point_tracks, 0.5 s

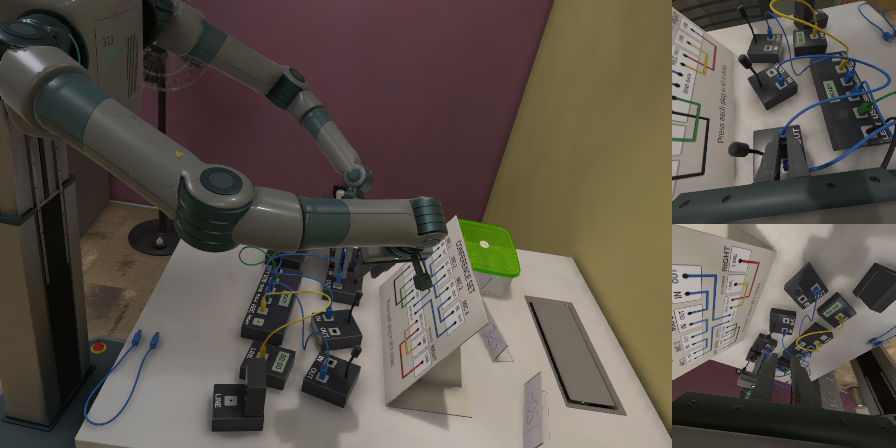R 63 97 1163, -31 38 87, -94 4 -35, 24. L 10 130 1510, -19 98 -8, -98 -19 2, 11. Base. Camera 949, 15 -85 -51
0: (388.8, 250.5, 1.059)
1: (375.7, 270.0, 1.171)
2: (355.8, 271.4, 1.156)
10: (347.6, 227.8, 1.519)
11: (333.2, 271.3, 1.510)
12: (344.7, 273.6, 1.509)
base: (0.000, 0.000, 0.000)

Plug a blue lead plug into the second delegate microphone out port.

0: (388.8, 250.4, 1.059)
1: (375.7, 269.9, 1.171)
2: (355.8, 271.4, 1.156)
10: (347.1, 229.9, 1.522)
11: (334.7, 273.8, 1.513)
12: (342.2, 275.2, 1.513)
